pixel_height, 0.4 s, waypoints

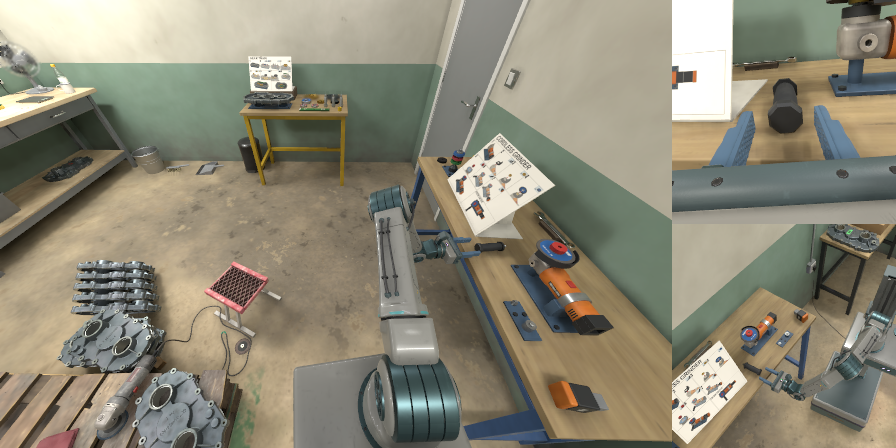R 520 673 565, 100 0 9, 9 1 -100, 56. Base. Camera 703, 0 70 72, 100 0 0

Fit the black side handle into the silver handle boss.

R479247019500500500500 B500500500
